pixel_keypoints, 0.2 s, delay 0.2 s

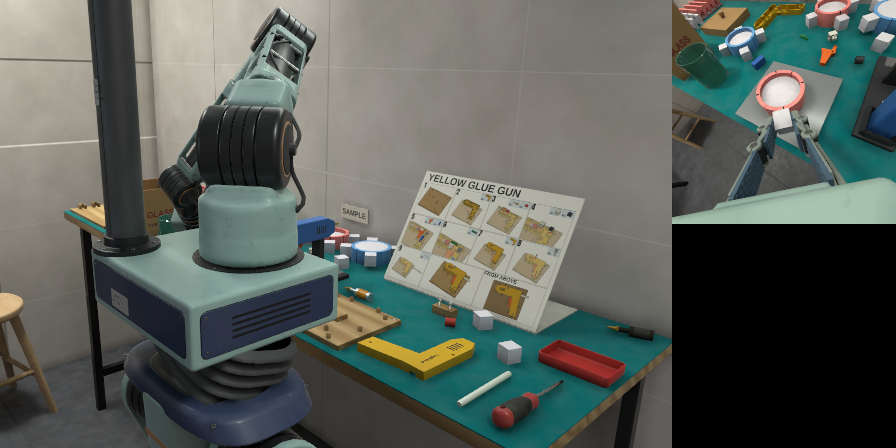R -290 65 1407, 7 50 86, 99 5 -11, 27. Base. Camera 520, 2 -97 -26

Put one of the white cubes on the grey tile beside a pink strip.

R366507500372543500388545500 B500500500
